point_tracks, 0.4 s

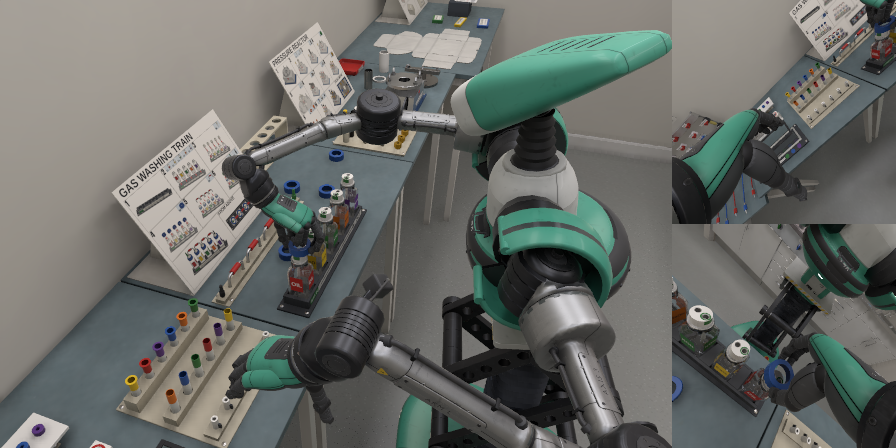R -79 44 1155, 2 79 61, 98 9 -16, 41, tips 17 19 124, 24 76 125, 6 75 125, -10 43 56, -22 42 51. L -63 226 703, 3 79 62, 86 29 -41, 96, tips 15 12 123, 21 -106 124, 4 -106 125, -13 -107 122, -28 -104 102. Base. Camera 908, -2 -79 -62
0: (294.4, 198.2, 1.082)
1: (284.5, 242.1, 1.160)
2: (312.1, 245.0, 1.151)
3: (0.017, 0.019, 0.124)
4: (0.024, 0.076, 0.125)
5: (0.006, 0.075, 0.125)
6: (-0.010, 0.043, 0.056)
7: (-0.022, 0.042, 0.051)
10: (278.6, 334.5, 0.629)
11: (324.6, 413.8, 0.679)
12: (251.6, 376.4, 0.727)
13: (0.015, 0.012, 0.123)
14: (0.021, -0.106, 0.124)
15: (0.004, -0.106, 0.125)
16: (-0.013, -0.107, 0.122)
17: (-0.028, -0.104, 0.102)
base: (0.000, 0.000, 0.000)

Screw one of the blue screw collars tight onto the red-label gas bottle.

0: (293.0, 202.2, 1.088)
1: (286.6, 246.1, 1.165)
2: (307.4, 248.3, 1.157)
3: (0.018, 0.039, 0.120)
4: (0.023, 0.066, 0.123)
5: (0.006, 0.066, 0.123)
6: (-0.010, 0.042, 0.056)
7: (-0.021, 0.041, 0.051)
